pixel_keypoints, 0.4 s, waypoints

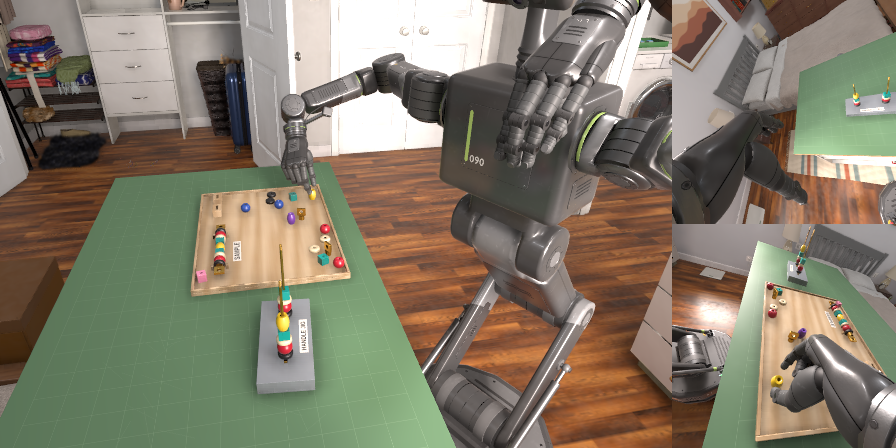R -70 -107 1354, 30 85 43, -21 50 -84, 19, tips 15 23 124, 15 71 126, 6 43 74, -10 40 66, -21 39 59. L 234 -100 570, 1 86 51, 77 -33 55, 96, tips 15 12 123, 21 -106 124, 4 -106 125, -13 -107 122, -28 -104 102. Base. Camera 643, 0 -86 -51

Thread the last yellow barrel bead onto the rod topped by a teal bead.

R460394508475448505473455510t500500500i500500500m500500500r500500500l500500500 L719211500 B500500500
